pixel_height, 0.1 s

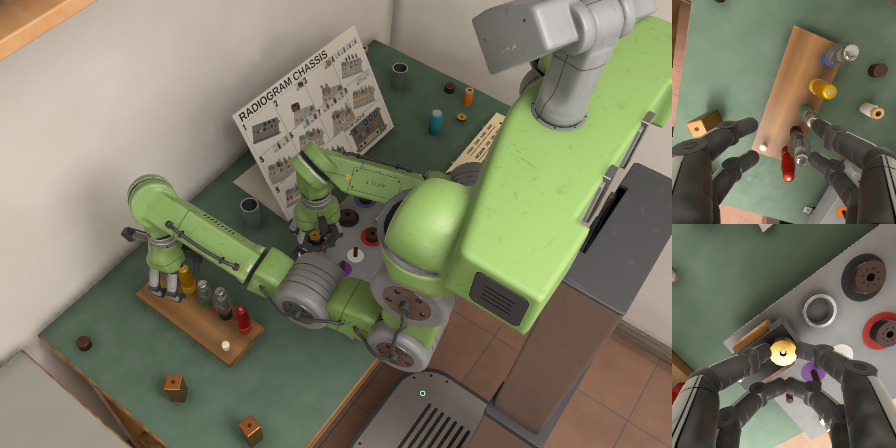R -31 1217 836, 0 100 0, 95 0 32, 18, tips 18 -17 146, 18 17 146, -18 6 142, -18 -5 142. L -300 1156 704, 0 100 0, 31 0 95, 50, tips 18 33 147, 18 -33 147, -18 -33 147, -18 33 147. Base. Camera 1341, 1 81 59, 100 -1 0

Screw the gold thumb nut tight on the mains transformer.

R312241124500558501485t501516493i500478490m500491495r500510495 L179278184500500500501t500500500i500500500m500500500r500500500 B500500500
